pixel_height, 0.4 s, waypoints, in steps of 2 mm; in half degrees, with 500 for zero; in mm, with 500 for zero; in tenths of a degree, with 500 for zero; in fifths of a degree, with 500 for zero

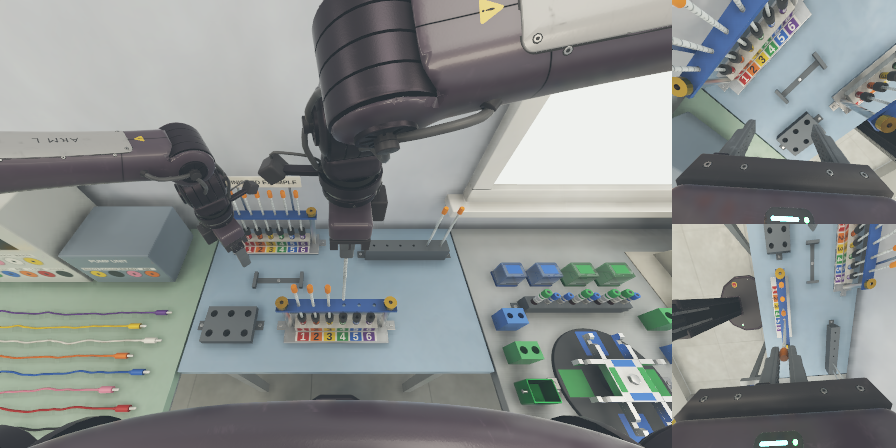R 16 342 224, 0 100 0, 0 0 100, 12. L -239 542 345, 0 100 0, 66 0 -75, 80. Base. Head 0 52. Camera 1584, 0 79 61, 100 0 0

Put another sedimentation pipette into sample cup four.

R345272574498500500498 L235248521500500500500 B500500500
